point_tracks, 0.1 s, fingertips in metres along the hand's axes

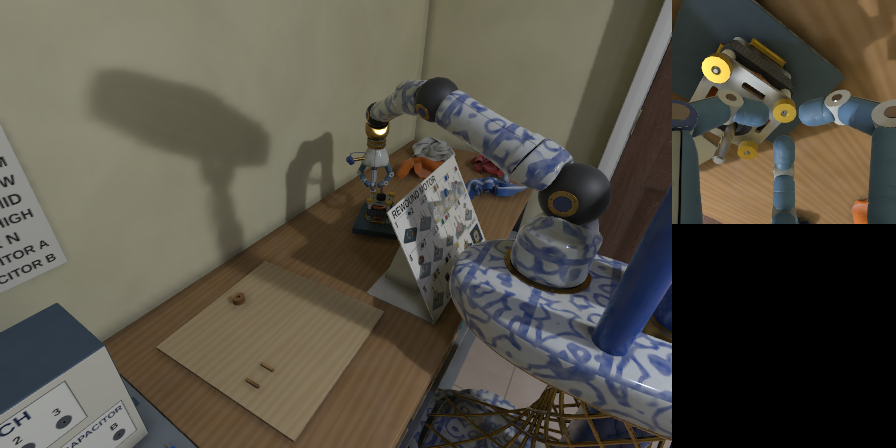R 130 -123 1261, 0 84 54, 17 -53 83, 26, tips 0 -21 133, 19 10 133, -18 11 133. Base. Camera 681, 0 -85 -53
0: (374.8, 154.0, 1.197)
1: (372.3, 190.2, 1.242)
2: (373.5, 184.2, 1.281)
3 thumb: (0.000, -0.021, 0.133)
4 index: (0.019, 0.010, 0.133)
5 middle: (-0.018, 0.011, 0.133)
base: (0.000, 0.000, 0.000)

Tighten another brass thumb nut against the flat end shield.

0: (374.6, 153.9, 1.196)
1: (372.3, 190.1, 1.242)
2: (373.4, 184.0, 1.280)
